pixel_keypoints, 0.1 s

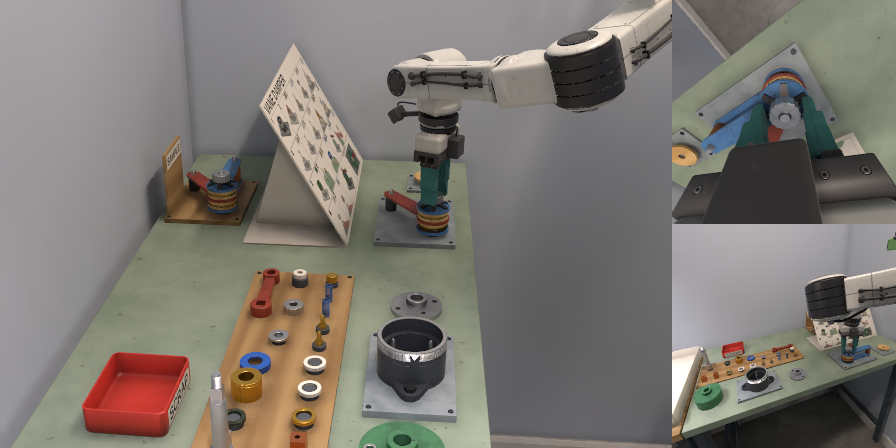R 178 -56 1615, 0 90 43, -47 38 -80, 40. Base. Camera 1603, 0 -90 -44

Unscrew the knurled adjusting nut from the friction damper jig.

R600359500599450491594456509
